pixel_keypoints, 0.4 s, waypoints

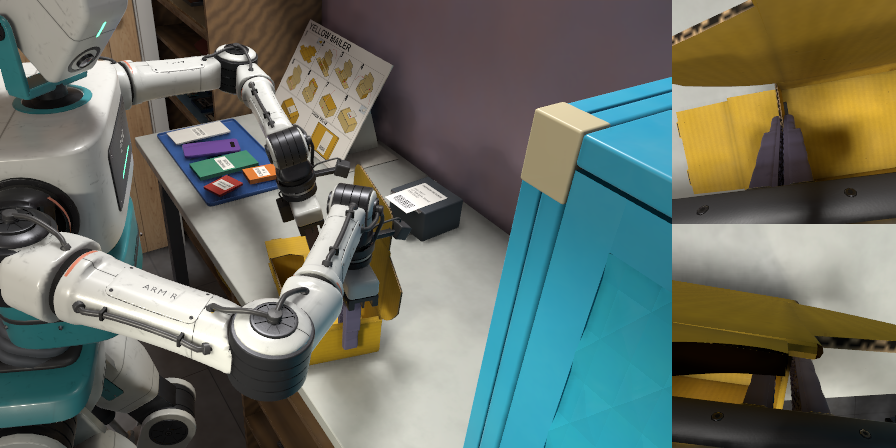R 19 188 1033, -2 82 57, 29 55 -78, 14. L -32 71 1198, 20 77 60, 25 55 -79, 2. Base. Camera 780, 2 -83 -56

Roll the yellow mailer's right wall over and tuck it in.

R513589500508666495513678505 L470485503483561506481553502 B500500500
